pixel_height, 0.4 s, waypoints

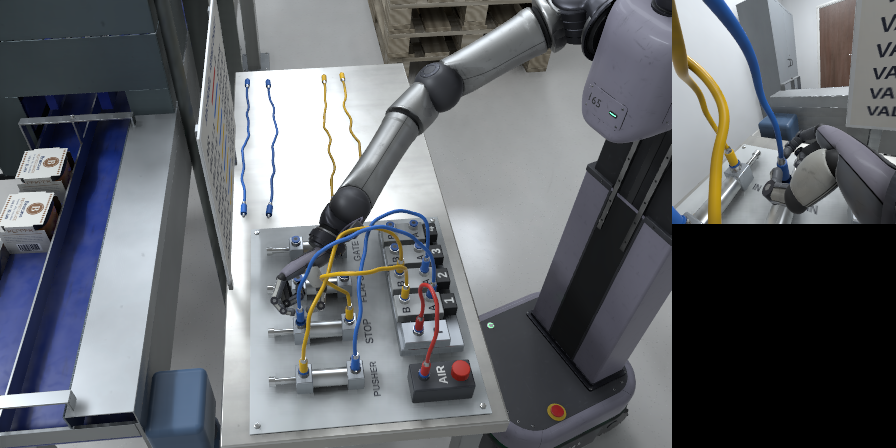R -63 823 572, 8 54 -84, -99 -1 -11, 9, tips 16 24 90, 16 52 91, 5 38 52, -9 37 47. Base. Camera 893, -1 73 69, 100 1 0

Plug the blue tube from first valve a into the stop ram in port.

R300313078499500499501t499500501i499502501m500499509r501497508
